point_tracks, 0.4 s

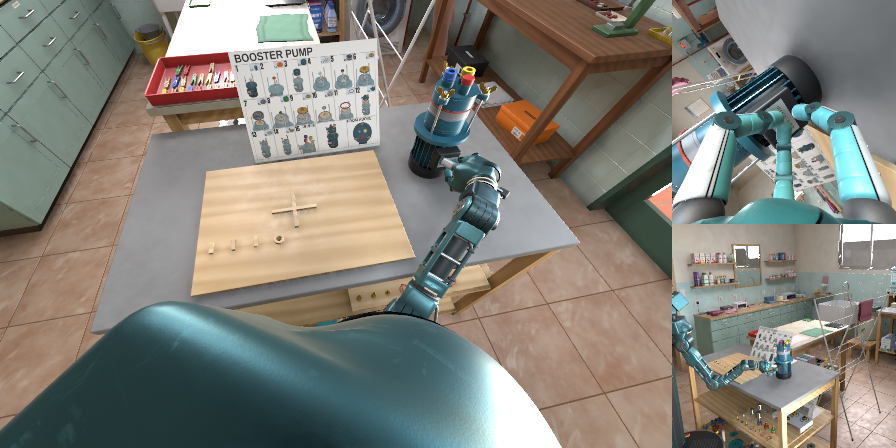R 309 -161 697, -10 -46 88, -83 53 19, 9, tips 0 -9 146, 17 10 152, -8 5 146. Base. Head 34 57. Camera 590, 0 -55 -84
0: (474.2, 177.4, 0.591)
1: (453.5, 160.8, 0.694)
2: (443.8, 166.9, 0.699)
3: (0.000, -0.009, 0.146)
4: (0.017, 0.010, 0.152)
5: (-0.008, 0.005, 0.146)
base: (0.000, 0.000, 0.000)
head: (0.600, 0.999)

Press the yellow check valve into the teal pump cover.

0: (466.6, 168.3, 0.612)
1: (449.4, 152.2, 0.714)
2: (435.4, 161.2, 0.721)
3: (0.000, -0.020, 0.152)
5: (-0.017, 0.010, 0.152)
